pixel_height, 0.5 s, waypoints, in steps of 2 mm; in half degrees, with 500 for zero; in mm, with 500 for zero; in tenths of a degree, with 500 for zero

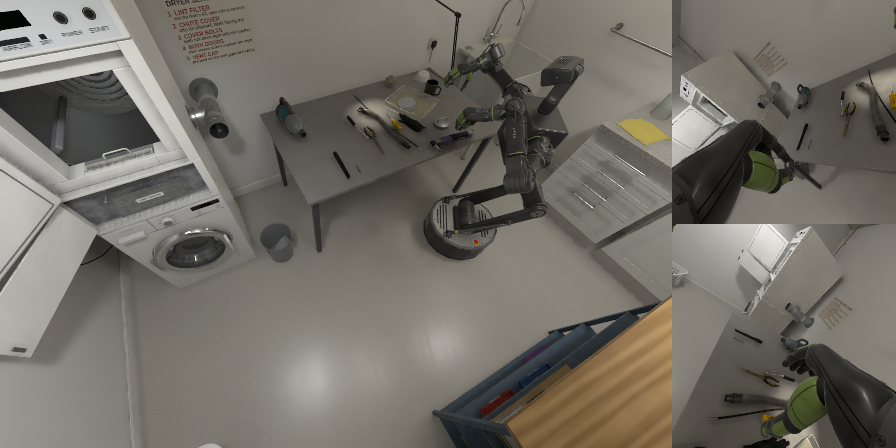R 654 792 1383, -29 96 -2, -95 -29 -13, 84, tips 15 -4 124, 21 94 125, 4 96 125, -12 97 121, -28 97 106. L 583 778 1026, -28 95 14, 86 31 -41, 0, tips 15 -36 125, 16 -57 125, 7 -44 68, -10 -42 61, -21 -40 55. Base. Camera 1965, 1 85 53, 100 -1 0

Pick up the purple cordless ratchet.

R455094558505460495479t500517500i500490500m500493500r500494500l500495502 L458126594500500500501t501495499i501505499m500500500r500500500l500500500 B500500500
